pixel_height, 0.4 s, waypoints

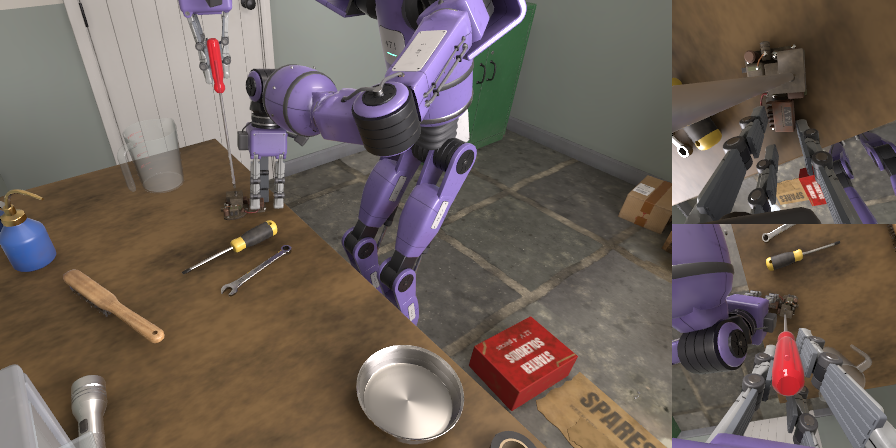R -232 294 897, 0 100 0, -98 0 -19, 18. L -160 586 881, -7 97 -23, -28 20 94, 30. Camera 612, 0 60 80, 100 0 0

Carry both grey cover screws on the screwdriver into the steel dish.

R216066319500500500482 L264196026500500500513
